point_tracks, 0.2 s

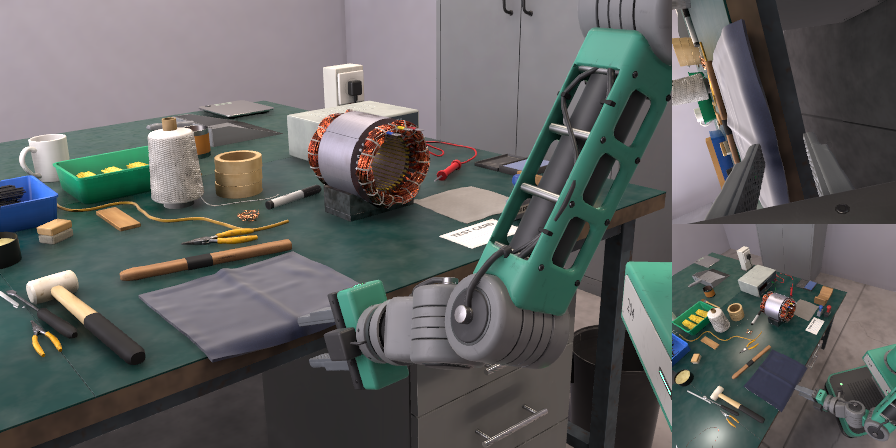R -25 145 924, -51 18 84, 28 96 -3, 42. Camera 1194, -5 -94 -33
0: (367.4, 333.8, 0.823)
1: (308.3, 315.0, 0.925)
2: (322.2, 362.5, 0.923)

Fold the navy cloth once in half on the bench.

0: (364.7, 329.6, 0.827)
1: (307.3, 315.2, 0.929)
2: (318.6, 354.0, 0.928)
